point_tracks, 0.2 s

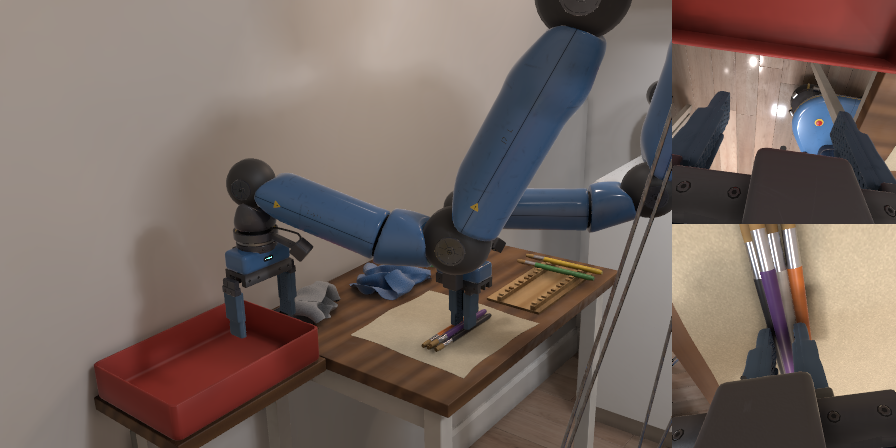R 244 182 1496, 5 94 33, -72 -19 66, 19. L -116 149 1255, 5 94 33, 70 -27 66, 94. Base. Camera 702, -5 -94 -33
0: (462.9, 260.0, 1.456)
1: (471.1, 321.1, 1.483)
2: (454.1, 315.5, 1.509)
10: (256.1, 246.0, 1.215)
11: (288.7, 303.9, 1.293)
12: (234.7, 328.7, 1.217)
base: (0.000, 0.000, 0.000)

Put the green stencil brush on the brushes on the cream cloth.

0: (462.8, 258.7, 1.456)
1: (471.7, 320.0, 1.481)
2: (453.4, 314.0, 1.509)
